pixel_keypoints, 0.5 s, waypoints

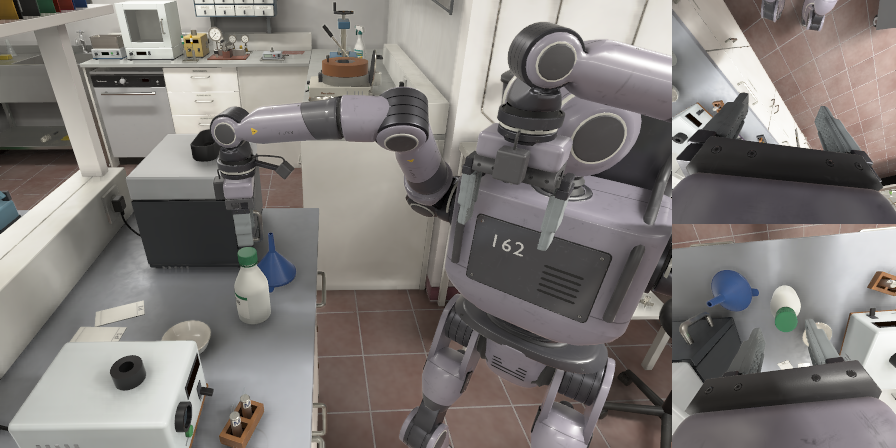R -178 13 849, 1 86 51, 13 50 -85, 58. L 220 1 562, 0 86 52, 79 32 -52, 94. Camera 666, 0 -86 -51

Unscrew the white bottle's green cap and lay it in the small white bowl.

R403467533414530530406562531 L687368500
